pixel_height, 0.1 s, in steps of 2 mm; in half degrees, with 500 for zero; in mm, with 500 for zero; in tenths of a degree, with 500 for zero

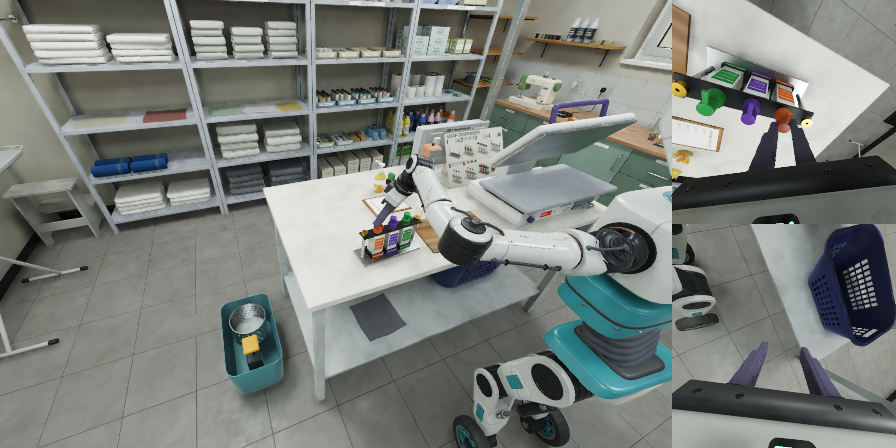R 1113 884 800, -16 93 34, 18 -31 93, 60. L 170 592 793, -31 93 22, -59 -1 -81, 23. Base. Camera 1610, 2 61 79, 100 -3 0

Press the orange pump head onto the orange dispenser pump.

R590278363500500500500 L377225497498500498478 B500500500
